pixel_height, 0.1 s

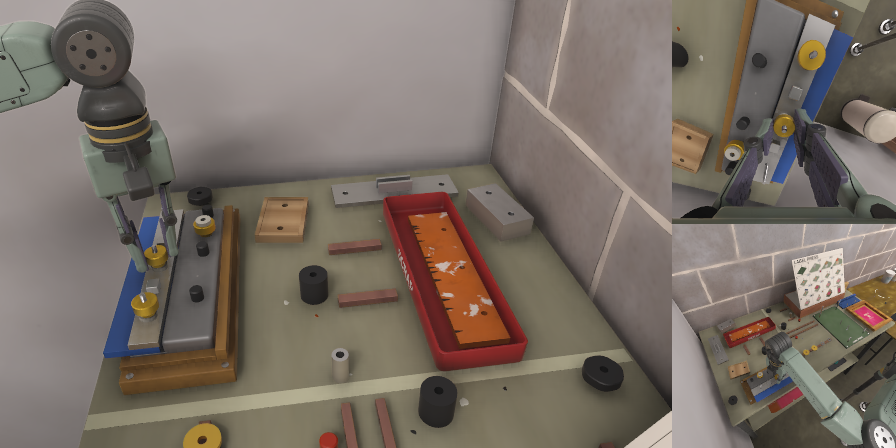R -233 403 520, 0 100 0, -90 0 -44, 26. Base. Camera 484, -2 59 81, 100 3 0

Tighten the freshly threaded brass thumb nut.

R153245080501560500492 B500500500
